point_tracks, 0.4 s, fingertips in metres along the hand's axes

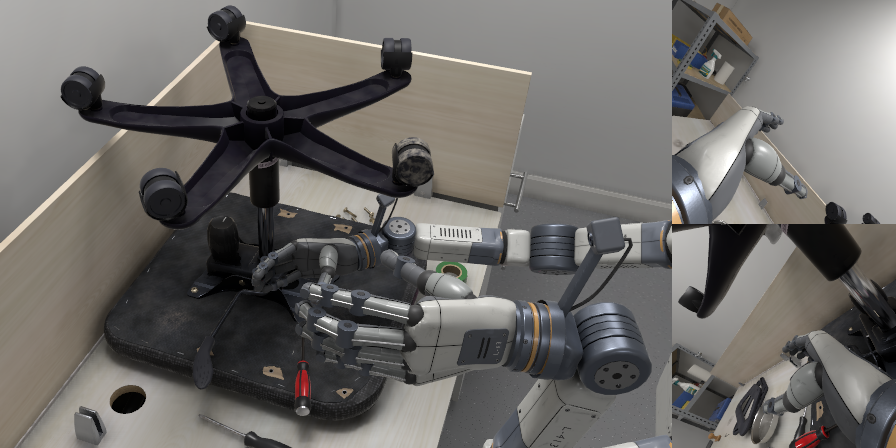R -74 96 1182, -44 58 -69, -90 -31 31, 86, tips 15 -3 125, 21 96 126, 4 100 125, -12 100 121, -28 97 106. L 17 47 659, -79 -35 50, 60 -24 77, 96, tips 15 12 123, 21 -106 124, 4 -106 125, -13 -107 122, -28 -104 102. Camera 1033, 3 -77 -63
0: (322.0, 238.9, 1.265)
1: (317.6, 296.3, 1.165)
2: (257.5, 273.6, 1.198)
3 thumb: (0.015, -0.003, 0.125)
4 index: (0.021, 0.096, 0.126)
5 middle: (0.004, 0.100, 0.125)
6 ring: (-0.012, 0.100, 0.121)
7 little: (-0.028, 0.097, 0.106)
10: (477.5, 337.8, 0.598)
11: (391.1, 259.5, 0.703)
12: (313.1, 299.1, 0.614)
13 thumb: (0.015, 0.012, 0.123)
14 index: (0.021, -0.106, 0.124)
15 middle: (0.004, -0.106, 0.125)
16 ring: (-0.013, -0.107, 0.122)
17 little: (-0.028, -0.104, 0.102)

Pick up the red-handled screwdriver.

0: (309.4, 258.6, 1.235)
1: (312.5, 325.5, 1.158)
2: (267.9, 315.9, 1.166)
3 thumb: (0.015, 0.016, 0.125)
4 index: (0.021, 0.077, 0.126)
5 middle: (0.004, 0.081, 0.125)
6 ring: (-0.012, 0.081, 0.121)
7 little: (-0.028, 0.079, 0.109)
10: (477.4, 337.9, 0.598)
11: (391.0, 259.6, 0.703)
12: (313.0, 299.2, 0.614)
